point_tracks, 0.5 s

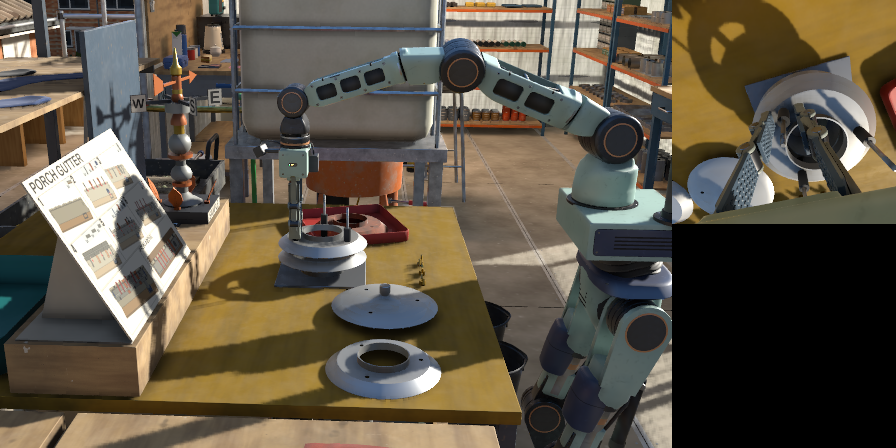R -90 5 1739, -1 95 31, 5 -31 95, 30. Base. Camera 1548, 1 -95 -31
0: (294.3, 172.9, 1.702)
1: (293.5, 229.0, 1.715)
2: (295.8, 222.0, 1.763)
base: (0.000, 0.000, 0.000)

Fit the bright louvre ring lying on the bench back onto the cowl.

0: (294.2, 155.3, 1.690)
1: (293.4, 211.8, 1.703)
2: (295.7, 205.3, 1.750)
